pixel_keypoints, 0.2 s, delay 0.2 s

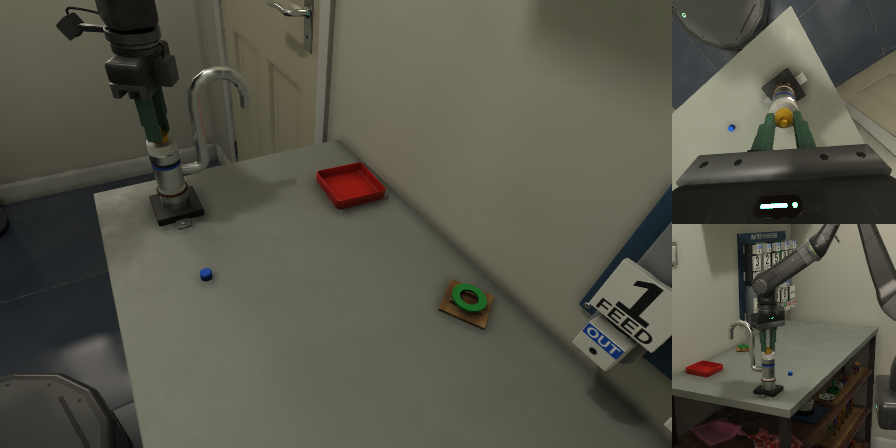R -284 -151 625, -7 75 66, 1 -66 75, 24. Base. Camera 481, 7 -75 -66

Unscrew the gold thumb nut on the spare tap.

R301242500310370495333348504
